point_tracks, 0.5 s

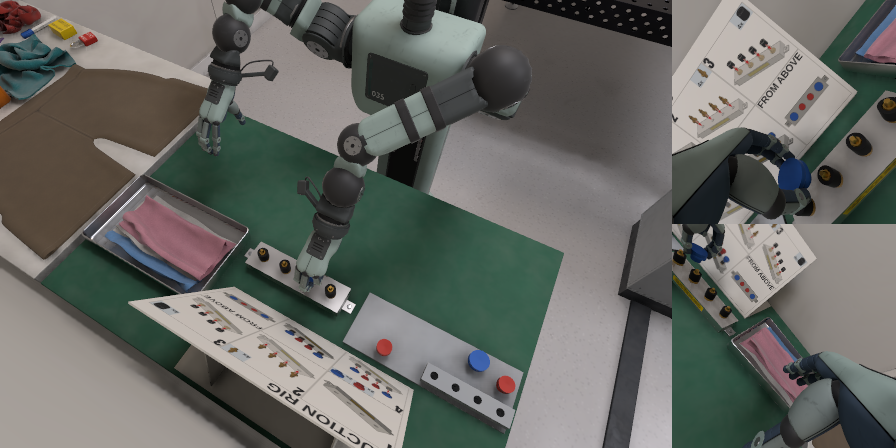R -232 -190 854, 2 52 86, -50 74 -44, 81, tips 12 -11 103, 18 88 105, 4 90 105, -11 90 102. L -45 96 769, 1 52 85, 49 -74 45, 31, tips 12 -16 104, 20 -60 105, 5 -60 106, -8 -34 53. Base. Camera 802, -1 -52 -85
0: (211.5, 90.1, 0.751)
1: (241.4, 120.2, 0.876)
2: (212.4, 150.4, 0.831)
3: (0.012, -0.011, 0.103)
4: (0.018, 0.088, 0.105)
5: (0.004, 0.090, 0.105)
6: (-0.011, 0.090, 0.102)
10: (307.7, 242.7, 0.666)
11: (318.4, 262.1, 0.780)
12: (304.7, 283.0, 0.757)
13: (0.012, -0.016, 0.104)
14: (0.020, -0.060, 0.105)
15: (0.005, -0.060, 0.106)
16: (-0.008, -0.034, 0.053)
base: (0.000, 0.000, 0.000)

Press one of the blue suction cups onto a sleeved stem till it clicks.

0: (211.6, 90.2, 0.751)
1: (241.4, 120.2, 0.876)
2: (212.4, 150.4, 0.831)
4: (0.018, 0.089, 0.104)
5: (0.004, 0.089, 0.105)
10: (270.0, 222.1, 0.688)
11: (283.6, 246.8, 0.798)
12: (273.6, 260.6, 0.782)
13: (0.014, -0.027, 0.103)
14: (0.020, -0.054, 0.105)
15: (0.005, -0.055, 0.104)
16: (-0.008, -0.034, 0.049)
